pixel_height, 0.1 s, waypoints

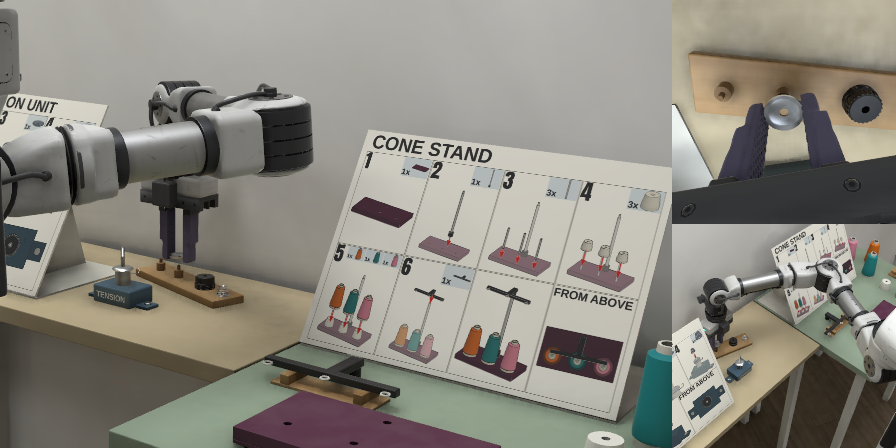R -220 427 1628, 0 100 0, 86 0 -50, 27. Camera 479, 1 23 97, 100 -4 0

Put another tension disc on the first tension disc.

R173229087500501500490
